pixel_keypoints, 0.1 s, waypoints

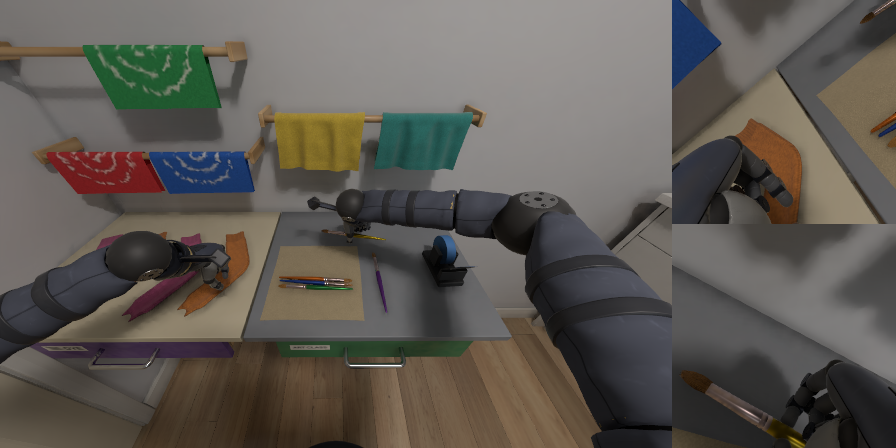R 51 42 711, 0 77 63, 29 -61 74, 3, tips 18 34 106, 19 58 108, 6 45 65, -10 42 58, -22 41 52. L -271 132 533, 0 78 63, 0 63 -78, 7, tips 15 -31 124, 15 -63 126, 6 -43 74, -10 -40 66, -21 -39 59. Base. Head 0 39. Camera 1316, 0 -78 -63

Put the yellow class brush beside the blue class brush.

R511479471509528477510524468t500503498i500496499m500500500r500499501l500500500 L367527500383590495389572505t500502500i500500500m500500500r500500500l500500500 B499500500 E496499
